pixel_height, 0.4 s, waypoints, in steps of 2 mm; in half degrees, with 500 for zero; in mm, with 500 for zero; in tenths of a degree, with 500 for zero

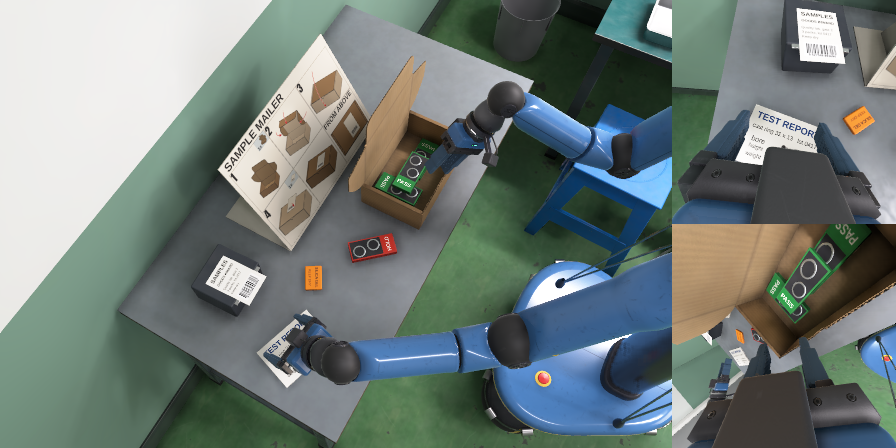R 196 1236 738, -53 82 -21, 77 57 30, 43. L -149 1309 358, -55 73 41, 59 0 80, 94. Base. Camera 2180, -3 90 43, 100 3 0

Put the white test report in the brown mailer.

R438165472 L285338431 B500500500
